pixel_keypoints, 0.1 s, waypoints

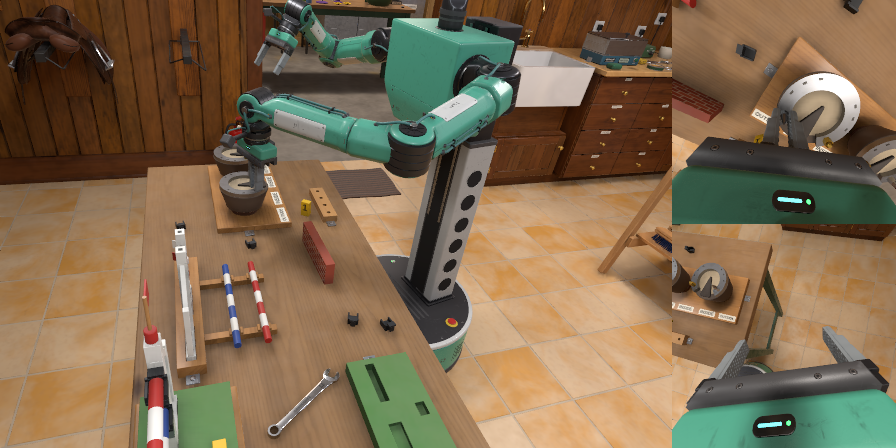R -234 -537 1575, -52 85 12, -63 -47 62, 110. L -205 -102 1187, -10 84 54, -66 -46 59, 12. Base. Camera 698, 9 -83 -55

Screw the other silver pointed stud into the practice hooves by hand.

R449217500 L420374500417437497422442503 B500500500
